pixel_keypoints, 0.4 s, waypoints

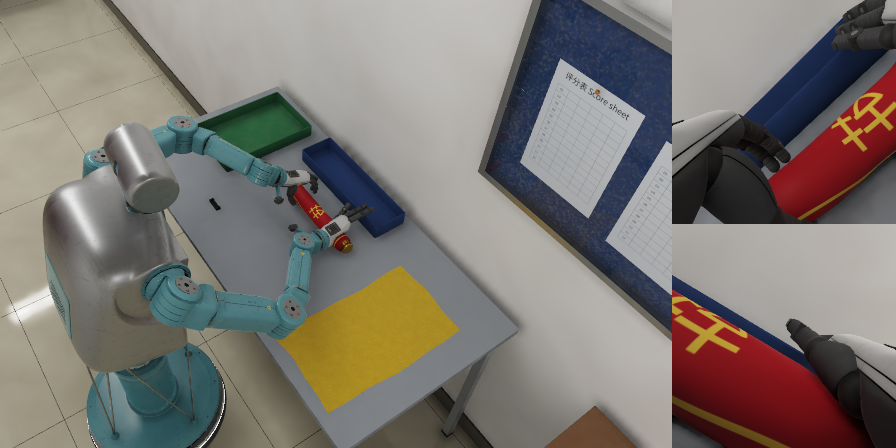R 36 15 2008, 34 12 93, 74 -64 -19, 28, tips 56 104 74, 27 141 100, 4 153 102. L -106 -92 2041, 12 54 83, -82 53 -23, 64, tips 15 -7 125, 21 -86 125, 4 -87 126. Base. Camera 2324, 5 -64 -77

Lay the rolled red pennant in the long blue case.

R496483478504502477513491480t496501500i500501498m500500500 L461425502458466502475449501t500494500i500509500m500509500 B500500500
